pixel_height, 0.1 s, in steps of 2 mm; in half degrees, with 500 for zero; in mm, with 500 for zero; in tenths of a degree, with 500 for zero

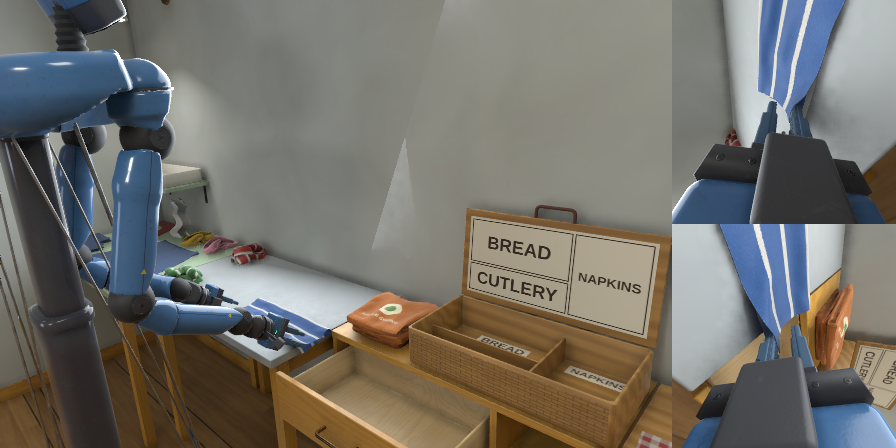R -168 714 1306, 62 57 53, 41 -82 40, 22. L -422 714 1566, 59 58 57, -42 82 -40, 22. Base. Camera 1547, -2 27 96, 100 7 0

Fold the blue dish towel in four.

R296337417 L230306417 B500500500
